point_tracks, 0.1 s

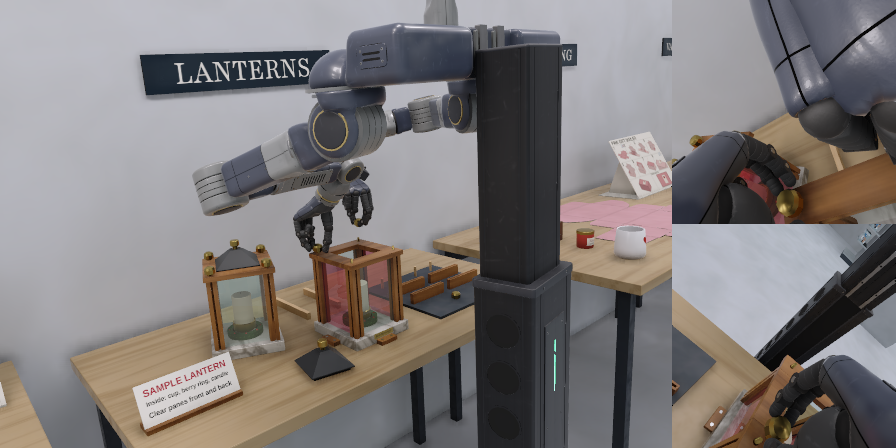R 59 -10 1426, 8 97 23, 67 11 -73, 17, tips 15 30 124, 24 62 125, 6 62 125, -10 43 56, -22 42 50. L -44 54 1356, 8 97 23, 77 9 -63, 30, tips 15 -25 125, 24 -70 126, 6 -69 125, -10 -40 67, -21 -39 60. Base. Camera 591, -8 -97 -23
0: (354.2, 173.1, 1.399)
1: (352.6, 218.4, 1.439)
2: (362.7, 219.9, 1.412)
3: (0.015, 0.030, 0.124)
4: (0.024, 0.062, 0.125)
5: (0.006, 0.062, 0.125)
6: (-0.010, 0.043, 0.056)
7: (-0.022, 0.042, 0.050)
10: (313.0, 197.2, 1.328)
11: (324.8, 246.2, 1.340)
12: (309.6, 243.9, 1.372)
13: (0.015, -0.025, 0.125)
14: (0.024, -0.070, 0.126)
15: (0.006, -0.069, 0.125)
16: (-0.010, -0.040, 0.067)
17: (-0.021, -0.039, 0.060)
base: (0.000, 0.000, 0.000)

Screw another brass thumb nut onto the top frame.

0: (352.7, 176.2, 1.400)
1: (353.0, 221.6, 1.435)
2: (359.2, 222.5, 1.420)
3: (0.016, 0.041, 0.121)
4: (0.023, 0.056, 0.124)
5: (0.006, 0.057, 0.123)
7: (-0.021, 0.041, 0.051)
10: (313.1, 197.1, 1.329)
11: (324.9, 246.1, 1.341)
12: (309.7, 243.8, 1.372)
14: (0.023, -0.069, 0.125)
16: (-0.010, -0.041, 0.066)
17: (-0.021, -0.039, 0.059)
